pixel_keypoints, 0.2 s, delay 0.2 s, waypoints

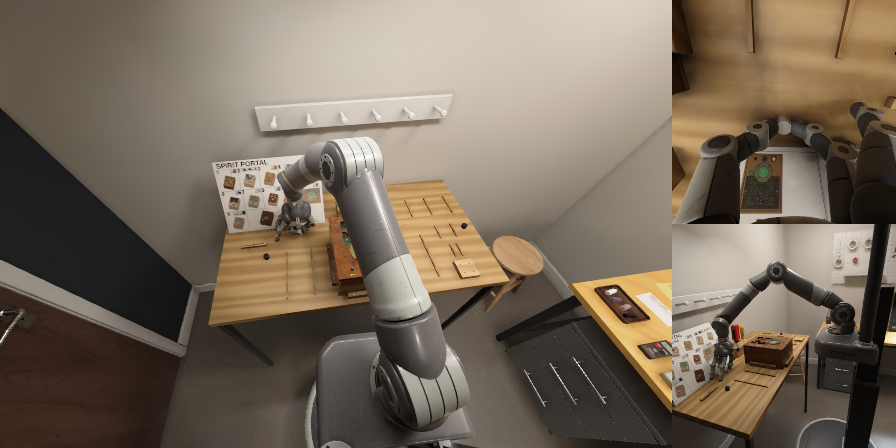R -157 27 1013, -3 64 77, -99 10 -12, 13, tips 0 -19 174, 30 95 176, 0 17 177, -30 97 176. Base. Head -5 50. Camera 823, 0 -64 -77

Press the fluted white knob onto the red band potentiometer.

R459467455465497458459498459t500536479i500500500m500447462r500498500 B499500500 E500500
